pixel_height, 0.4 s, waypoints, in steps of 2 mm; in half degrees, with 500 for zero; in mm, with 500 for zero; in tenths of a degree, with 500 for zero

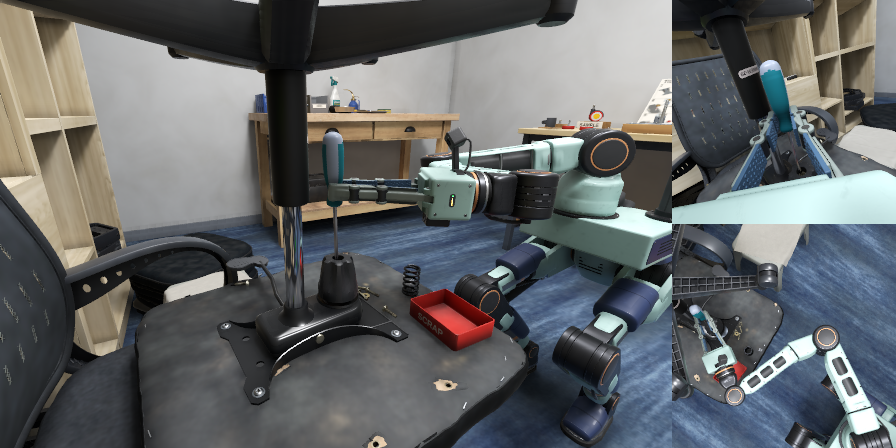R 11 113 482, -100 -1 5, 5 -1 100, 21. Base. Camera 886, 0 33 94, 100 0 0

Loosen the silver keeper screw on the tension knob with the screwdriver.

R344189386500500500479 B500500500
